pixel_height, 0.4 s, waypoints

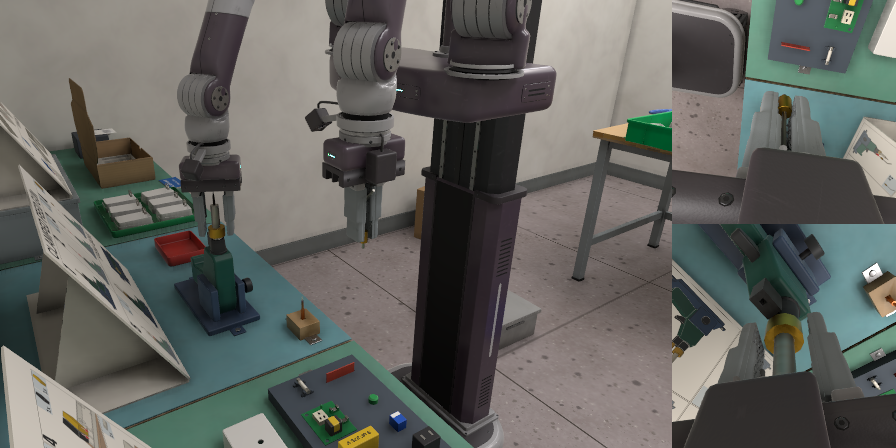R -206 371 835, 0 100 0, 99 0 11, 36. L 35 286 638, 0 100 1, -84 0 -54, 11. Base. Camera 553, 0 40 92, 100 0 0

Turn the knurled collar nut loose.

R216226182500506500464 L361228267500500500489 B500500500
